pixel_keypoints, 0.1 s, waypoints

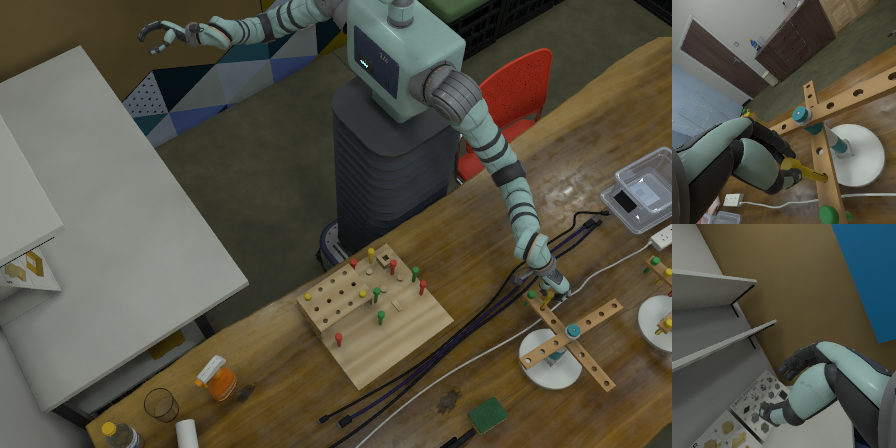R -515 -491 1718, -80 60 -6, -59 -76 28, 42, tips 13 12 104, 18 67 105, 3 67 105. L 561 188 1647, 5 49 87, -88 -39 27, 12, tips 13 -26 104, 18 -49 105, 3 -52 105. Base. Camera 1809, -3 -50 -87

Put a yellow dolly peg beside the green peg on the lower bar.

R347193500317244500305218501i500500500m500500500 L722580500708604500715609502t501492498i499506498m501503499 B501500500
